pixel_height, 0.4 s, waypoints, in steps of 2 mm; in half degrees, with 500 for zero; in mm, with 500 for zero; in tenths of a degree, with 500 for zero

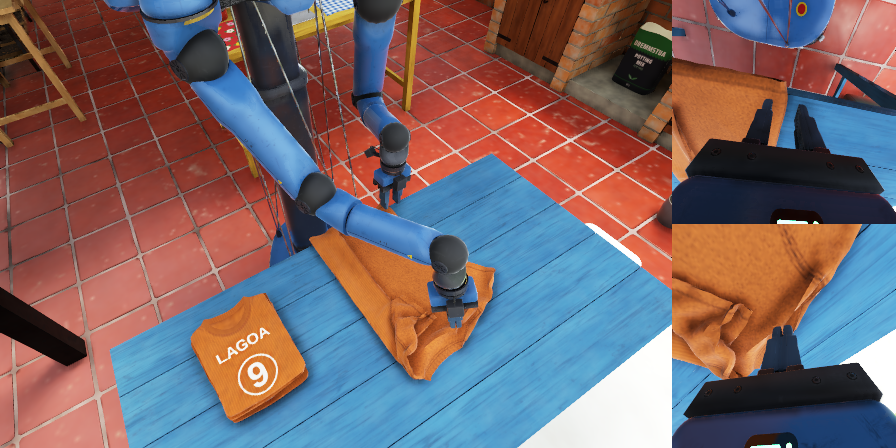R 212 838 362, 19 97 -18, 98 -20 1, 2. L 100 858 749, -2 100 -8, 86 6 51, 33. Base. Camera 1676, -6 79 61, 100 7 0

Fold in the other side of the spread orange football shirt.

R464324418492456503498 L389201406502500504497 B500500500
